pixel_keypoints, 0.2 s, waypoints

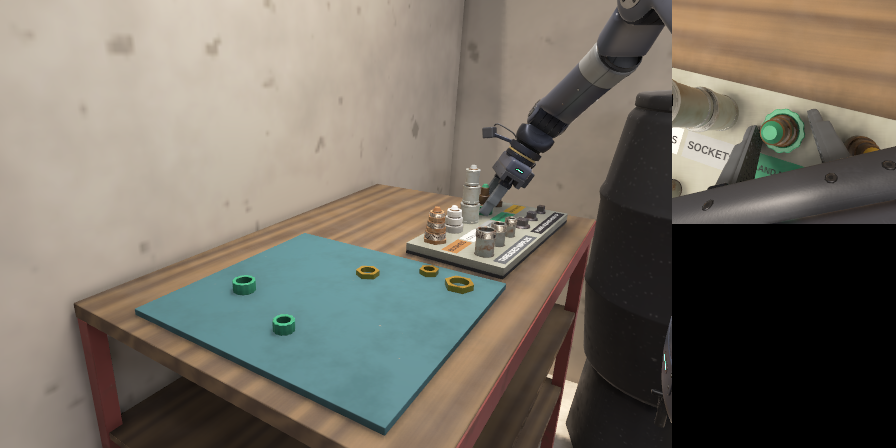R 328 -40 1069, -49 80 35, 16 -31 94, 50. Base. Camera 1168, 0 -95 -32

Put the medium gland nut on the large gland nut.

R680402499648477499644464499 B500500500
